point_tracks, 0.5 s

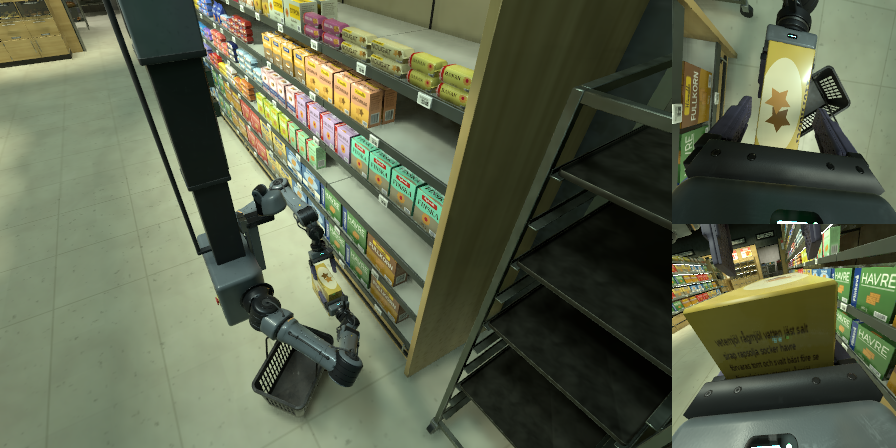R -36 317 1681, -46 -57 68, 89 -31 34, 74. L -51 228 1637, 20 93 30, -89 30 -34, 86. Base. Camera 2005, -1 -76 -65
0: (339.3, 308.6, 1.600)
1: (318.5, 293.7, 1.665)
2: (336.2, 286.3, 1.697)
10: (318.2, 248.7, 1.601)
11: (313.4, 276.5, 1.619)
12: (334.1, 268.4, 1.655)
base: (0.000, 0.000, 0.000)

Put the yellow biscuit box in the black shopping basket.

0: (339.4, 308.6, 1.599)
1: (319.1, 293.3, 1.665)
2: (335.7, 286.4, 1.695)
10: (319.5, 259.0, 1.629)
11: (315.3, 286.0, 1.648)
12: (334.8, 278.1, 1.682)
